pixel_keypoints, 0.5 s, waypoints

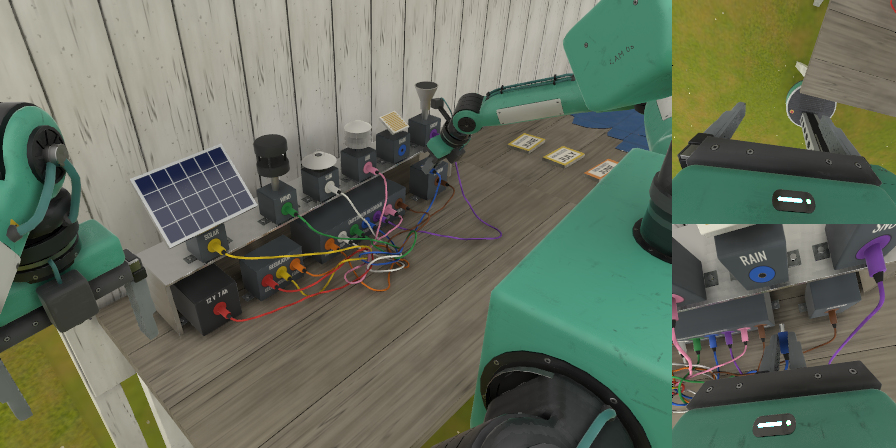R 242 -147 1345, -29 49 82, 76 -40 51, 13. L -226 124 473, 4 82 57, 68 -44 58, 110. Base. Camera 814, -5 -82 -57

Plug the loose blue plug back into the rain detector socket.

R603356495578402497583399492 L203548500315644500178771500 B500500500
